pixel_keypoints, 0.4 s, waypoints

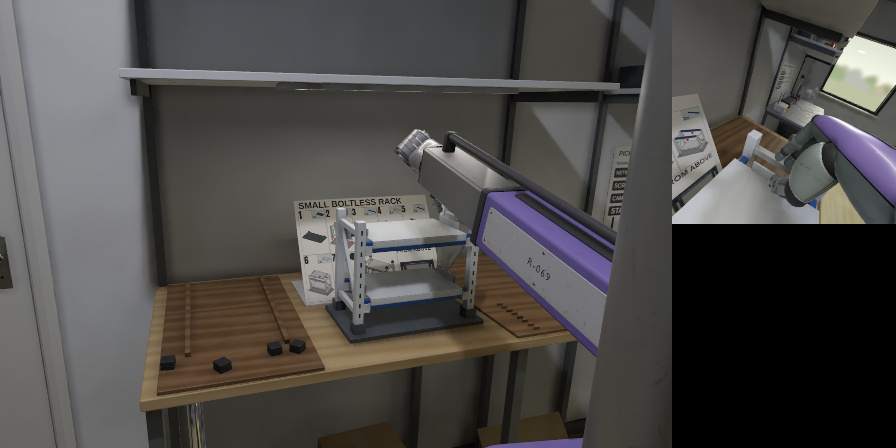R 278 -48 1203, 5 79 62, 89 -31 33, 17, tips 14 30 123, 22 62 123, 4 63 123, -12 64 120, -28 64 108. Base. Camera 544, 1 -97 -25

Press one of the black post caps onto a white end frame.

R614404497603469497613464495t501503499i500500500m500499500r500499500l499500500 B500500500
